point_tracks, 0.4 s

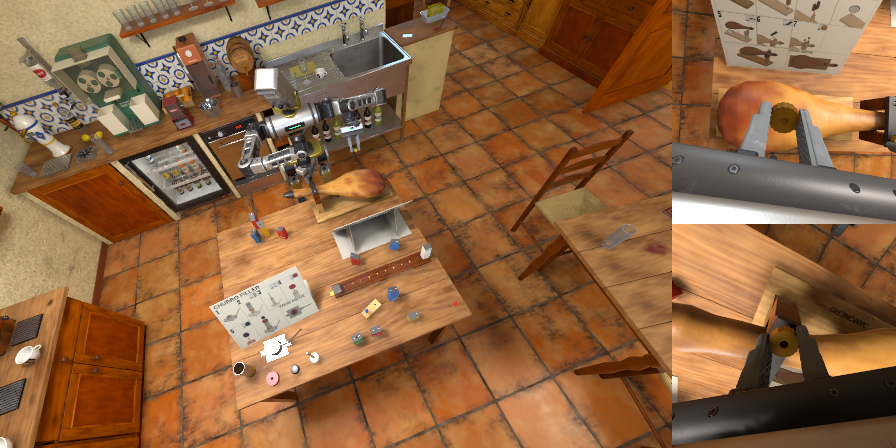R -145 -251 1564, 14 53 84, 53 -75 39, 27. L 99 -388 1441, 21 87 45, -97 23 1, 27. Base. Camera 1421, -14 -53 -83
0: (304.0, 162.9, 1.463)
1: (306.6, 181.0, 1.554)
2: (311.4, 175.2, 1.573)
10: (349.8, 123.7, 1.388)
11: (349.7, 148.8, 1.442)
12: (358.6, 146.6, 1.441)
base: (0.000, 0.000, 0.000)

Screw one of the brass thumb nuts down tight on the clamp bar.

0: (303.9, 162.9, 1.464)
1: (307.2, 178.4, 1.564)
2: (310.8, 177.8, 1.563)
10: (349.8, 123.7, 1.388)
11: (352.3, 148.1, 1.442)
12: (356.0, 147.2, 1.441)
